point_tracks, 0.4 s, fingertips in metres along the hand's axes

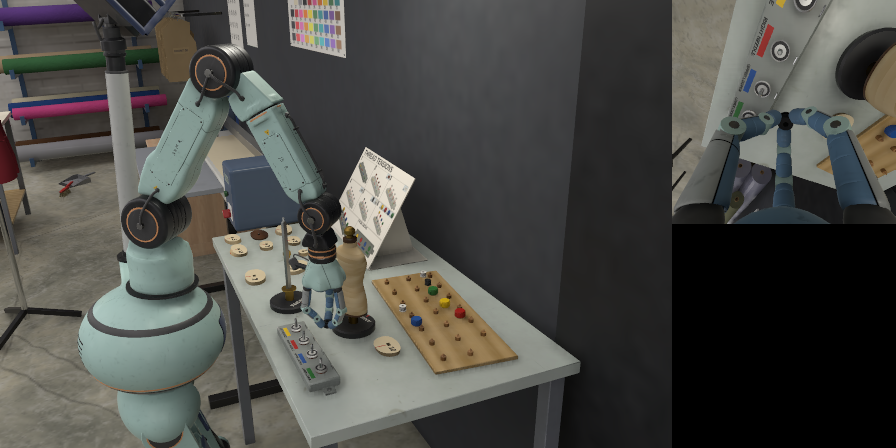R -21 213 1365, 5 94 35, 95 -16 29, 12, tips 0 -12 146, 13 8 146, -13 7 146. Base. Camera 782, -5 -93 -35
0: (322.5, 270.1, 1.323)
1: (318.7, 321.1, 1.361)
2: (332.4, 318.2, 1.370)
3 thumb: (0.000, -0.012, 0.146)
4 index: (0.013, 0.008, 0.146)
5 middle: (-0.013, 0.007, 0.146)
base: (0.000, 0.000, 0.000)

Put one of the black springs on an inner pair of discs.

0: (300.0, 270.4, 1.364)
1: (298.8, 319.3, 1.403)
2: (307.2, 317.5, 1.409)
3 thumb: (0.000, 0.000, 0.140)
4 index: (-0.002, -0.002, 0.137)
5 middle: (0.003, -0.001, 0.137)
